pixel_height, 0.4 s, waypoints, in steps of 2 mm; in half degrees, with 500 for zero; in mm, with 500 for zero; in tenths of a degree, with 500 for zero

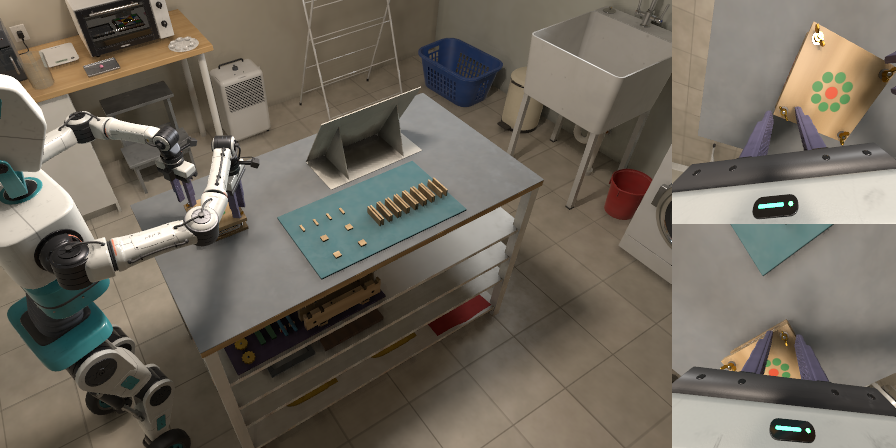R -368 1182 1235, 0 100 -1, -18 -1 -98, 42. L -553 1184 1289, 0 100 0, 87 0 -50, 41. Base. Camera 2132, -3 72 70, 100 4 0

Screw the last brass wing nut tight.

R236196509 L175184508500500500500
